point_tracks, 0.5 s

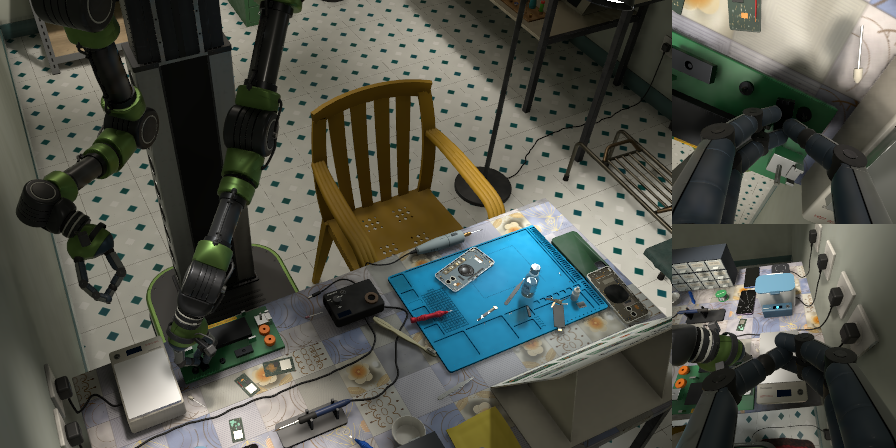R -461 147 1432, 34 94 -10, -91 29 -30, 0, tips 0 -1 139, 12 0 144, -12 0 144. L -310 304 1603, 6 65 76, -72 55 -42, 0, tips 0 8 144, 12 -11 148, -12 -3 144. Base. Camera 1398, 1 -70 -72
0: (88.3, 240.0, 1.444)
1: (111.2, 294.3, 1.435)
2: (101.2, 297.5, 1.429)
3: (0.000, -0.001, 0.139)
4: (0.012, 0.000, 0.144)
5: (-0.012, 0.000, 0.144)
10: (185.9, 329.0, 1.512)
11: (194.0, 360.3, 1.599)
12: (201.1, 354.7, 1.607)
13: (0.000, 0.008, 0.144)
14: (0.012, -0.011, 0.148)
15: (-0.012, -0.003, 0.144)
base: (0.000, 0.000, 0.000)

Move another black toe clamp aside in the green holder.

0: (88.3, 240.0, 1.444)
1: (111.2, 294.4, 1.435)
2: (101.2, 297.6, 1.428)
3: (0.000, -0.007, 0.142)
4: (0.012, 0.003, 0.146)
5: (-0.012, 0.004, 0.146)
10: (185.2, 325.1, 1.502)
11: (193.3, 356.9, 1.589)
12: (200.5, 351.2, 1.598)
13: (0.000, 0.005, 0.143)
14: (0.012, -0.004, 0.145)
15: (-0.012, -0.005, 0.145)
base: (0.000, 0.000, -0.001)
